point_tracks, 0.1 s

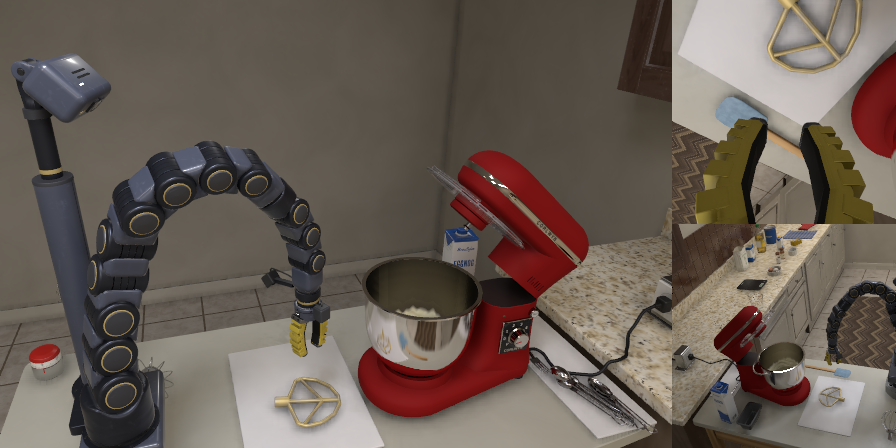R -49 217 969, 0 91 42, 71 -30 64, 24. Camera 811, 0 -91 -42
0: (306.7, 284.8, 0.919)
1: (299.1, 346.4, 0.955)
2: (316.9, 335.8, 0.983)

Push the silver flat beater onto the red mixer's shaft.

0: (303.9, 293.7, 0.943)
1: (299.3, 354.1, 0.977)
2: (311.6, 342.2, 1.009)
